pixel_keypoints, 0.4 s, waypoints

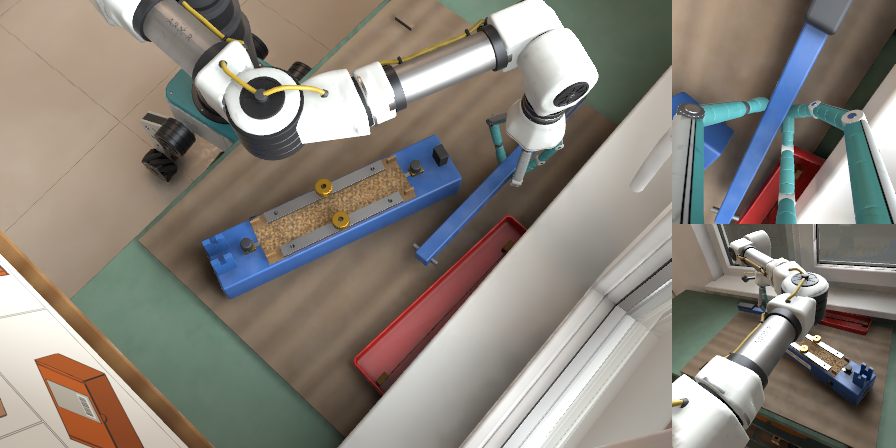R 291 -88 1181, 4 36 93, 66 69 -29, 15, tips 0 -26 199, 7 5 198, -1 6 198. Base. Camera 1136, -5 -36 -93

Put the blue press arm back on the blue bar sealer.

R658352441636393448653421446t500523493i476484488m524481485
